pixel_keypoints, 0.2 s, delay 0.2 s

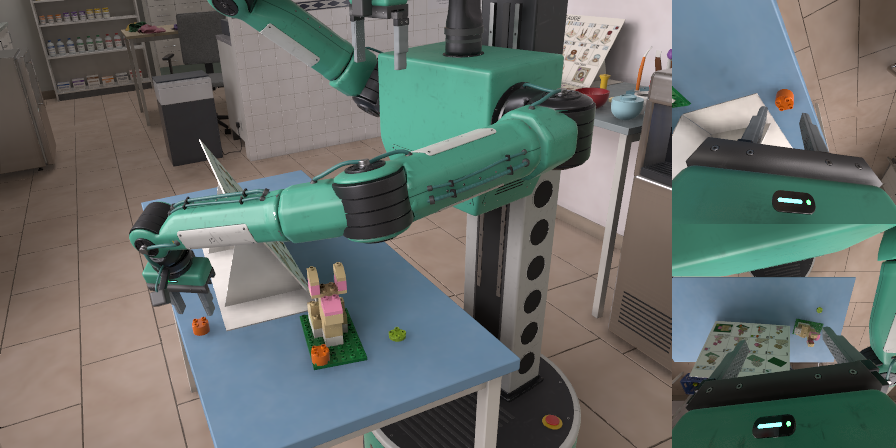R 78 -300 1028, 6 90 43, 55 33 -77, 110. L -266 157 1070, 12 71 70, -98 -3 19, 48. Base. Camera 645, -6 -90 -43

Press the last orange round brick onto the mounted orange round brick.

L343579516
